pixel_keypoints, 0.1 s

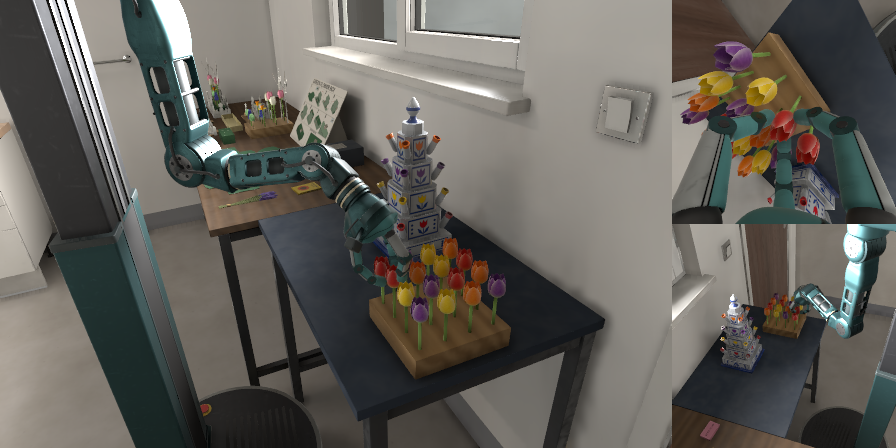R 103 91 812, 39 85 35, -59 -6 81, 26, tips 0 -21 152, 19 11 152, -18 10 152. Base. Camera 608, -7 -88 -46

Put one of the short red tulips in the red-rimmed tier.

R530467483561554491548551477t500502499i497498499m503498499 B500500500
